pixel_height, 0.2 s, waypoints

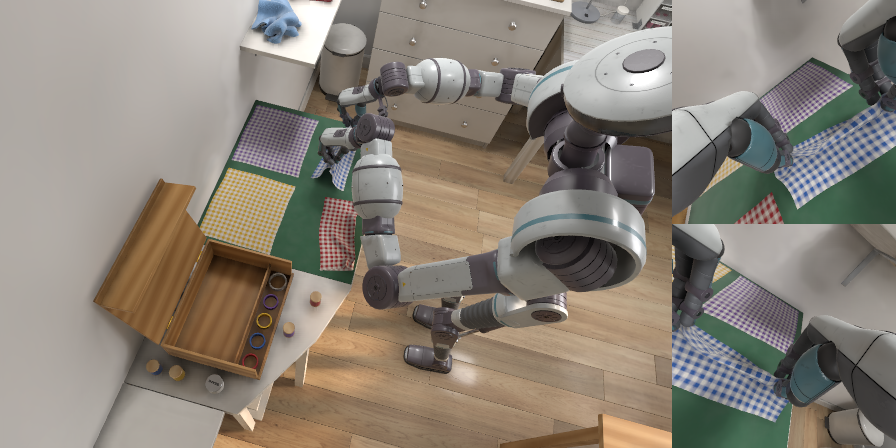R 152 1235 1104, 0 100 0, -94 0 34, 0, tips 21 41 153, 30 59 154, 6 58 154. L 99 1225 934, 0 100 1, 94 0 -35, 0, tips 21 -48 154, 29 -65 155, 6 -59 154. Base. Camera 1328, 8 87 49, 100 -9 0

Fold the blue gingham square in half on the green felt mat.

R347117105500498500500t501507498i500495499m500499499 L332154111500498500500t502488496i500508497m500501499 B500500500
